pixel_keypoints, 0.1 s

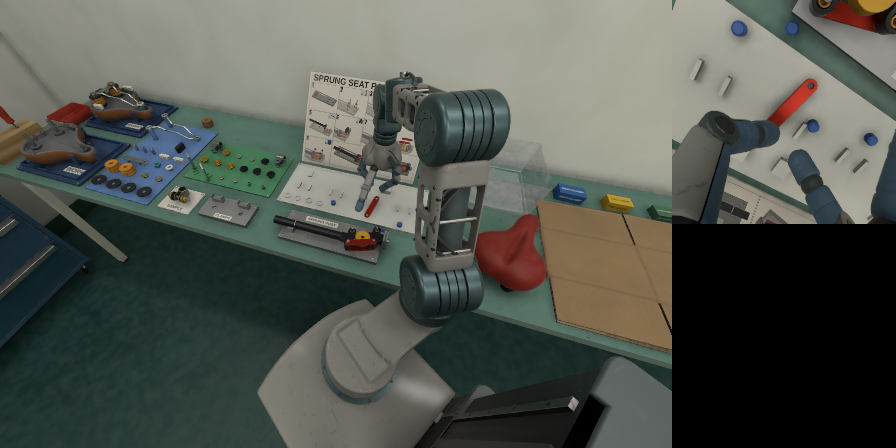R 124 -120 823, 0 61 79, -87 -39 30, 18, tips 0 -19 157, 124 0 138, 0 19 157, -124 0 138. Camera 1464, 0 -61 -79

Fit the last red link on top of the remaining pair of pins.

R544394505546446504532438507t500499500i499500501m500501501r501500500
